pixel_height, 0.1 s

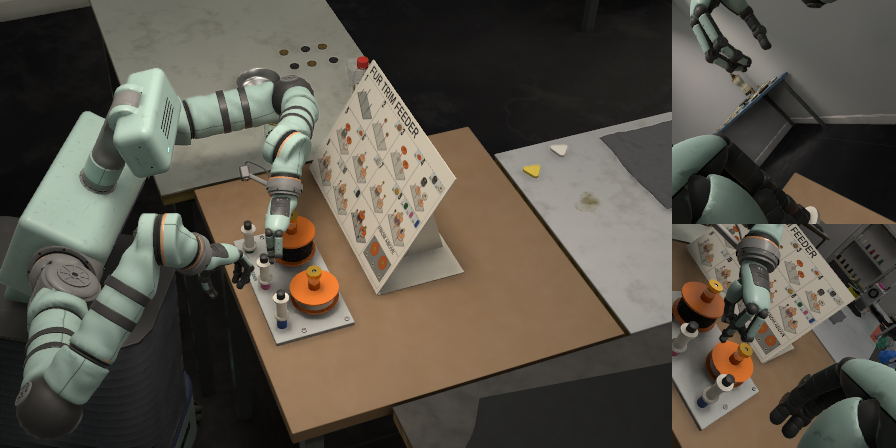R -179 1197 1138, 2 100 3, 81 -3 58, 32, tips 13 17 105, 18 61 105, 3 61 105. L -113 1296 1299, -7 95 -29, 0 29 96, 0, tips 18 -37 68, 15 -38 104, 5 -37 62. Base. Camera 1428, 0 68 73, 100 0 0

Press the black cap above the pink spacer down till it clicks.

R224285231500500500501t500499500i500501500 L267245130500512500500t500500500i500499501m500500500
